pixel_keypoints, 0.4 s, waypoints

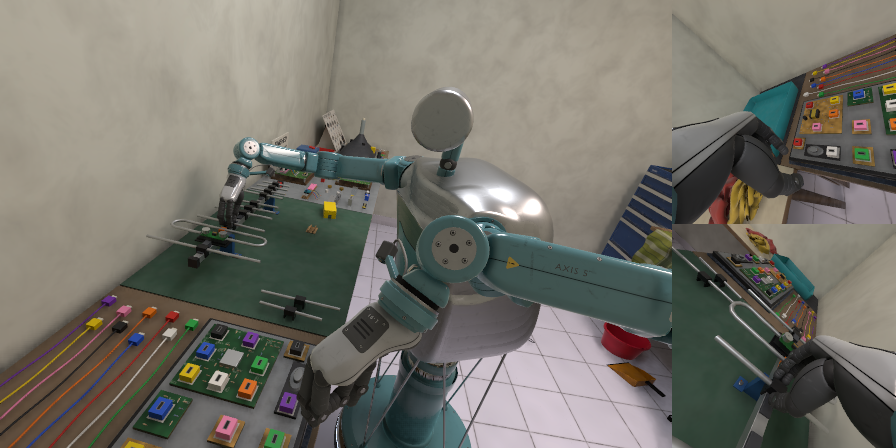R -317 -10 1045, -17 89 42, -25 37 -89, 20, tips 14 30 124, 24 64 126, 7 65 125. L -2 209 398, -14 89 44, 82 -15 56, 21, tips 15 -22 124, 15 -72 125, 7 -43 74. Base. Camera 1376, 14 -89 -44

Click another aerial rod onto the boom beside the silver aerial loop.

R396436498399488502390496494t500496500i500500500m500500500 L513651500509759497484780503t500500500i500500500m500500499 B500500500
